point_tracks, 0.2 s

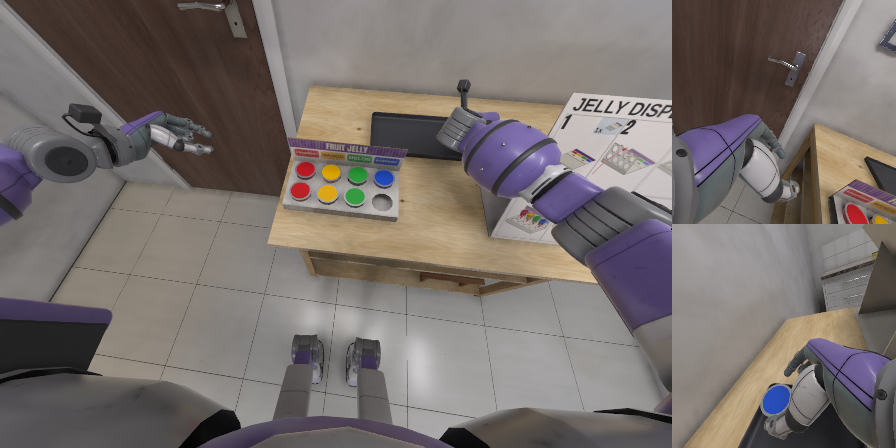R 367 -290 627, 3 -45 89, 100 4 -2, 43, tips 15 7 124, 15 87 125, 7 44 75, -10 40 66. L -283 -180 487, 76 6 65, 34 81 -48, 22, tips 15 -21 124, 15 -73 125, 7 -43 74, -10 -41 66. Base. Head 3 65. Camera 504, 0 -43 -90
0: (491.4, 121.0, 0.520)
1: (454.6, 119.0, 0.628)
2: (477.4, 119.7, 0.627)
3: (0.015, 0.007, 0.124)
4: (0.015, 0.087, 0.125)
5: (0.007, 0.044, 0.075)
6: (-0.010, 0.040, 0.066)
10: (130.1, 120.2, 0.409)
11: (205.4, 146.5, 0.476)
12: (204.2, 134.1, 0.497)
13: (0.015, -0.021, 0.124)
14: (0.015, -0.073, 0.125)
15: (0.007, -0.043, 0.074)
16: (-0.010, -0.041, 0.066)
base: (0.000, 0.000, 0.000)
head: (0.060, 1.127)

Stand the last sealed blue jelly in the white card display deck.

0: (486.6, 122.5, 0.538)
1: (451.7, 120.2, 0.646)
2: (473.8, 120.8, 0.644)
10: (130.0, 120.2, 0.408)
11: (205.4, 146.6, 0.476)
12: (204.2, 134.2, 0.496)
15: (0.006, -0.044, 0.074)
